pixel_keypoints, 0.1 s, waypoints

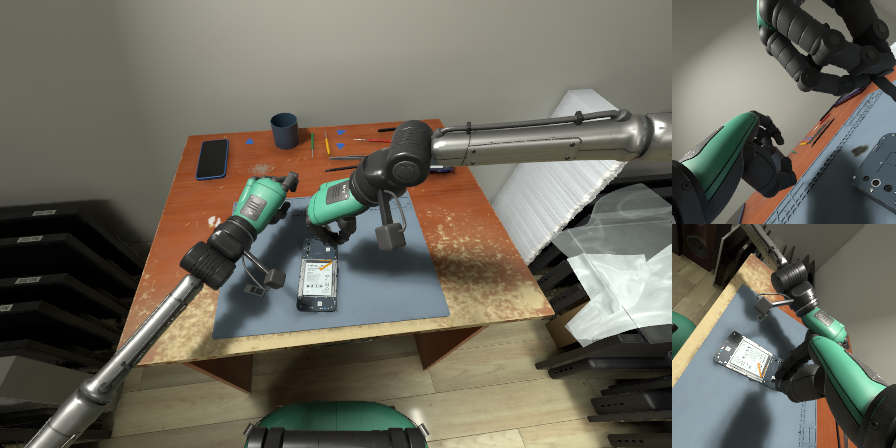R -2 28 498, 8 54 84, -99 -6 13, 0, tips 13 38 124, 21 48 122, 4 54 123, -9 33 67, -19 34 62. L -94 -59 587, 26 -20 94, -38 88 29, 10, tips 17 -29 107, 18 -65 108, 6 -43 74, -10 -40 66, -21 -40 60. Base. Head 0 44. Camera 1257, 0 -60 -80

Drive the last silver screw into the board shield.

R491460496505522496490521497t498508497i500499500m501494497r500500500l501500500 L426468500452465498456449501t500500500i500501500m500500500r500500499l499500499 B501500500 E500500
